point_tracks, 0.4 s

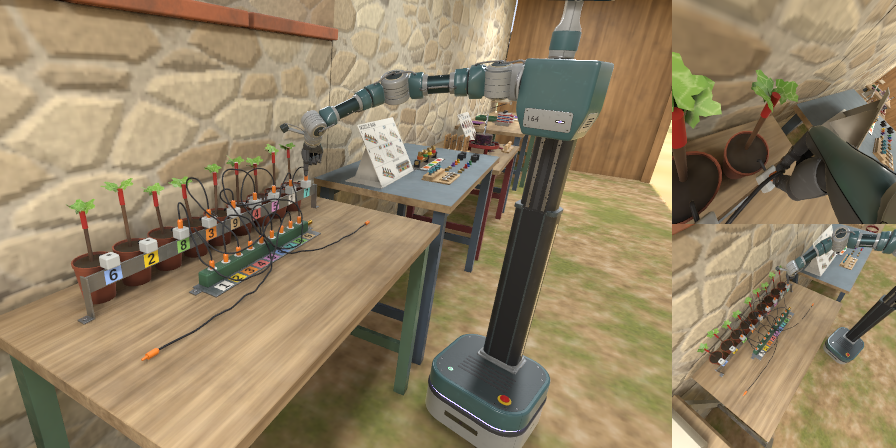R -114 -200 1554, -12 92 36, -1 -37 93, 0, tips 15 37 125, 17 53 126, 6 44 68, -10 41 60, -22 41 54. Base. Camera 558, 6 -93 -37
0: (308.1, 139.3, 1.510)
1: (305.0, 171.4, 1.545)
2: (305.3, 170.1, 1.563)
3: (0.015, 0.037, 0.125)
4: (0.017, 0.053, 0.126)
5: (0.006, 0.044, 0.068)
6: (-0.010, 0.041, 0.060)
7: (-0.022, 0.041, 0.054)
base: (0.000, 0.000, 0.000)

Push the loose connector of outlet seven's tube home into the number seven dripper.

0: (307.6, 137.9, 1.508)
1: (304.8, 170.1, 1.543)
2: (305.1, 168.8, 1.561)
3: (0.016, 0.047, 0.122)
4: (0.018, 0.043, 0.123)
7: (-0.021, 0.041, 0.054)
